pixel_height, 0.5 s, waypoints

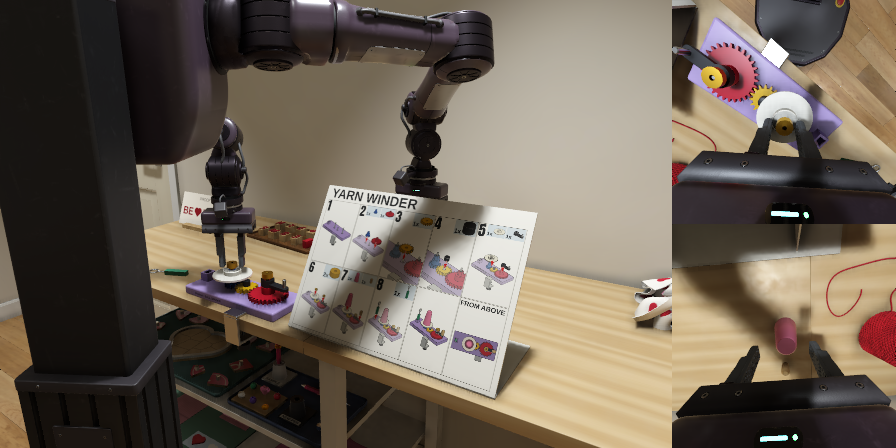R 188 350 1105, 0 100 0, -82 0 58, 71. L -242 396 1064, 0 100 0, -100 0 4, 33. Base. Camera 482, 0 28 96, 100 2 0

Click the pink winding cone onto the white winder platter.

R419232131500499499500 L231260085500368499500 B500500500
